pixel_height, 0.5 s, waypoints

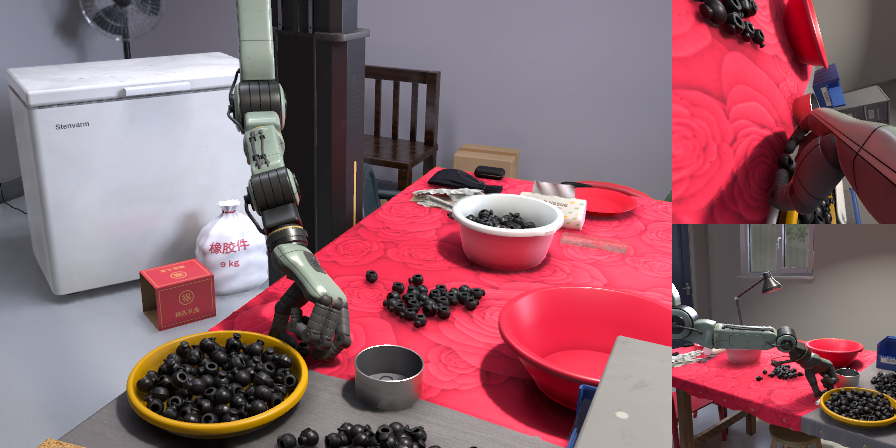R -52 615 1022, -29 87 -40, 83 2 -56, 16, tips 22 32 129, 23 81 130, 8 53 89, -13 49 79. Camera 619, 0 36 93, 100 0 0

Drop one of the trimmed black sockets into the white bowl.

R299356004500500500492t500504500i500491500m500500500r500500500
